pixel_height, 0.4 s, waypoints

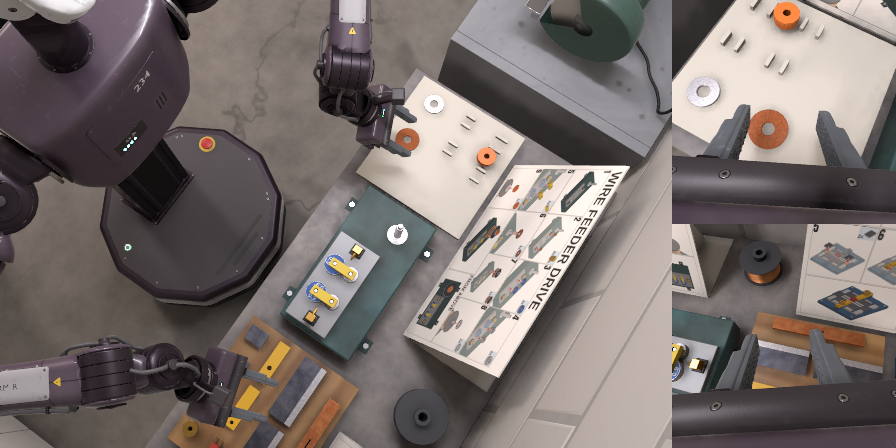R -122 1183 -18, 68 70 -22, -30 0 -95, 47. L 134 1324 486, 65 75 -12, -18 1 -98, 61. Base. Camera 1401, 0 97 23, 100 0 0

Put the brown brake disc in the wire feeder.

R263398218 L409129065500489500500 B500500500
